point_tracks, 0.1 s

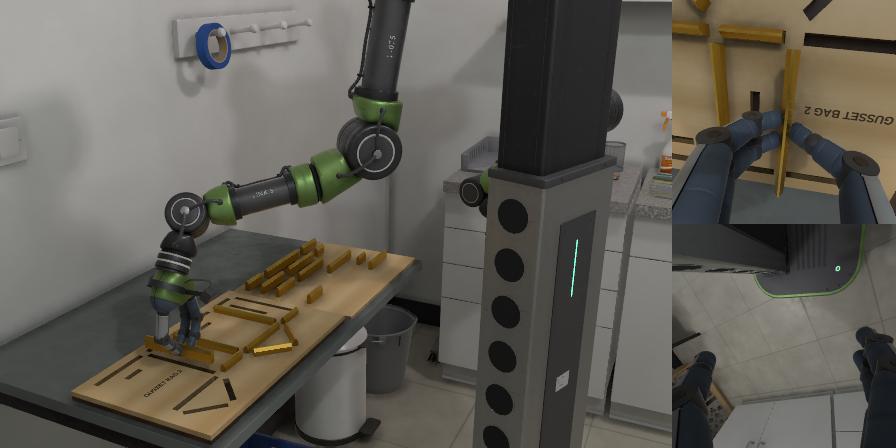R 435 133 1728, 20 97 11, -65 4 76, 126, tips 0 -75 146, 12 74 147, -12 74 147. L -279 217 1315, 6 91 41, -44 39 -81, 4, tips 0 12 144, 12 -9 145, -12 -9 146. Base. Camera 1484, -1 -95 -32
0: (510.4, 229.8, 1.715)
1: (545.8, 279.6, 1.673)
2: (493.8, 278.7, 1.784)
3: (0.000, -0.075, 0.146)
4: (0.012, 0.074, 0.147)
5: (-0.012, 0.074, 0.147)
10: (170.2, 285.4, 1.266)
11: (176.1, 347.3, 1.305)
12: (184.2, 340.5, 1.324)
13: (0.000, 0.012, 0.144)
14: (0.012, -0.009, 0.145)
15: (-0.012, -0.009, 0.146)
base: (0.000, 0.000, 0.000)

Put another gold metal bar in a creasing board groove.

0: (510.4, 229.8, 1.715)
1: (545.9, 279.6, 1.673)
2: (493.8, 278.7, 1.784)
10: (171.2, 288.3, 1.268)
11: (177.4, 349.3, 1.310)
12: (184.3, 343.5, 1.326)
13: (0.000, -0.012, 0.131)
14: (0.012, 0.013, 0.133)
15: (-0.012, 0.013, 0.134)
